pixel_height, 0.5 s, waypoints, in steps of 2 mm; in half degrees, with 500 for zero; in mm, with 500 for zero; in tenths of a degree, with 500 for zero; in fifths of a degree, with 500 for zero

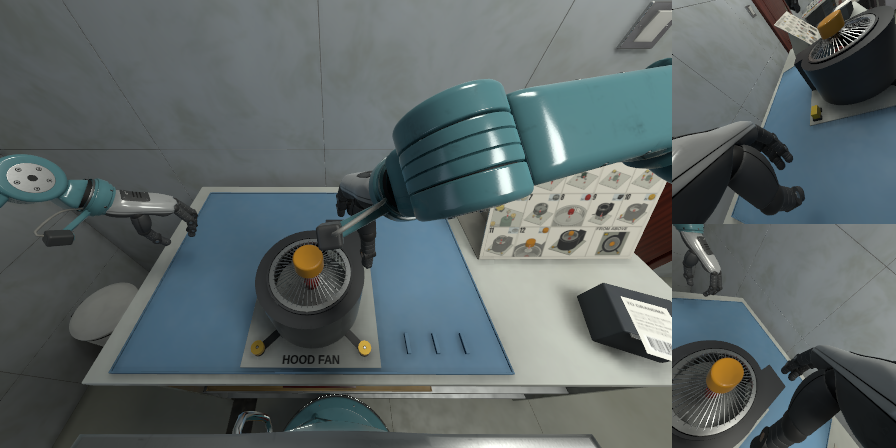R 31 275 224, -2 100 1, -27 -1 96, 90, tips 16 -6 124, 24 99 126, 6 99 125. L -358 398 316, 0 100 0, -78 0 -62, 34, tips 15 -22 124, 24 -71 125, 6 -72 126. Base. Head 0 49. Camera 1334, 0 75 66, 100 0 0

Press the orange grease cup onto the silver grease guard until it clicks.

R419231525500475499500t500500500i500500500m500500500 L177234468t500499500i500500500m500500500 E499501
